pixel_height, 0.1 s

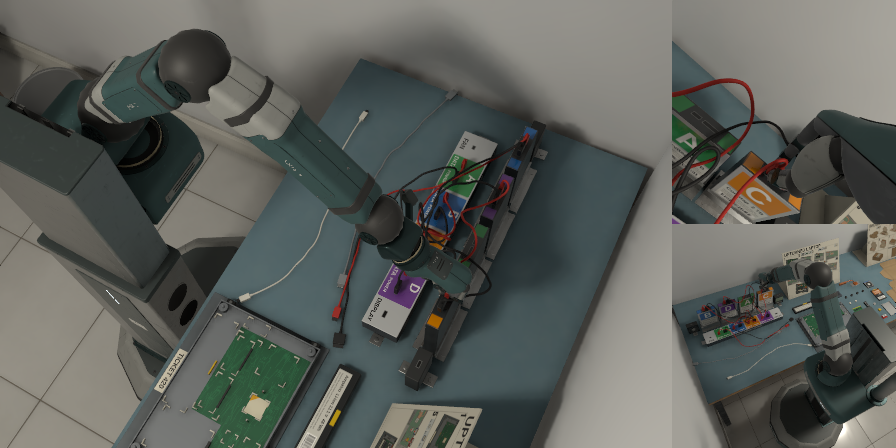R 104 1256 489, 4 100 0, 88 -4 -48, 0, tips 15 37 124, 16 55 126, 6 45 63. Base. Camera 1431, -7 89 45, 100 7 0

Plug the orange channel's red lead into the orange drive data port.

R447291173500500500501t502514495i502486494m500500500 B500500500
